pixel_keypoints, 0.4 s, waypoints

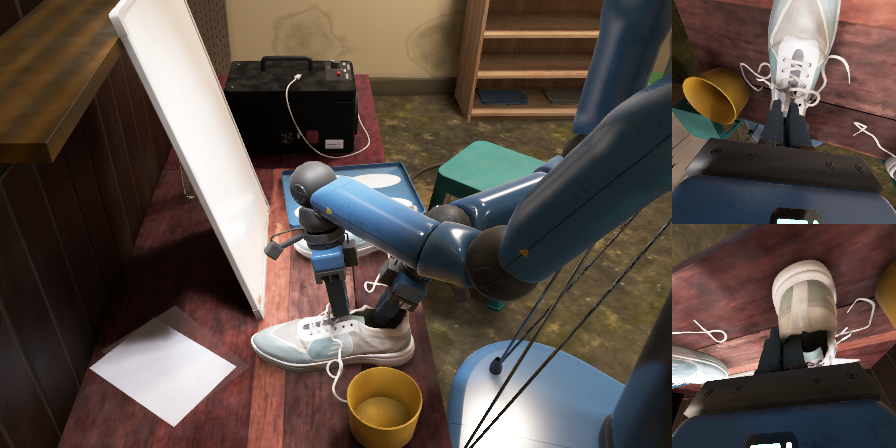R 81 163 1067, -43 70 57, -13 58 -80, 8. L 8 140 1012, 19 90 39, 3 -40 91, 10. Base. Camera 825, 1 -80 -60

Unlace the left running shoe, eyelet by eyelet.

R577570503544628500543640506 L495525533514609524513621524 B500500500
